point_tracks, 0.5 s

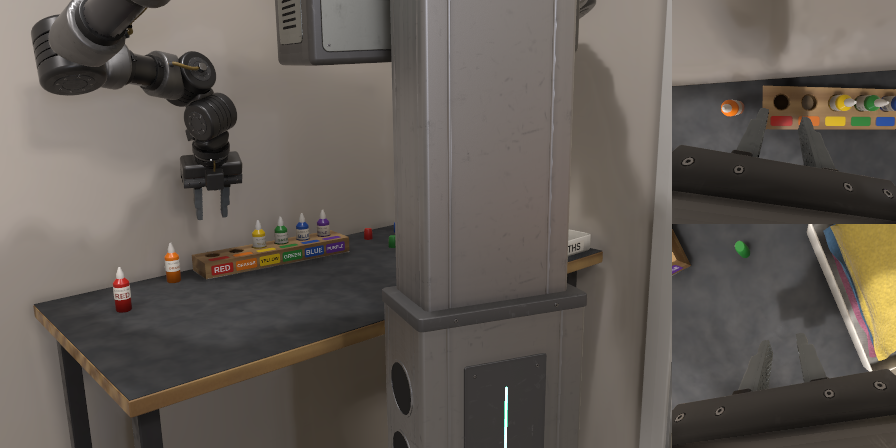R 219 -48 1450, -3 91 41, 93 -12 34, 30. L -246 -25 1417, -9 81 57, 95 -11 30, 38. Base. Camera 425, -4 -97 -23
0: (449.1, 142.9, 1.401)
1: (432.2, 200.9, 1.442)
2: (454.0, 198.1, 1.459)
10: (210.2, 157.8, 1.348)
11: (225.2, 208.7, 1.426)
12: (196.2, 211.8, 1.408)
base: (0.000, 0.000, 0.000)

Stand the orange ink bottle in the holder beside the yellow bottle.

0: (449.0, 142.9, 1.400)
1: (432.2, 200.9, 1.442)
2: (454.0, 198.1, 1.459)
10: (182.2, 163.1, 1.316)
11: (198.6, 214.4, 1.396)
12: (168.6, 217.9, 1.377)
base: (0.000, 0.000, 0.001)
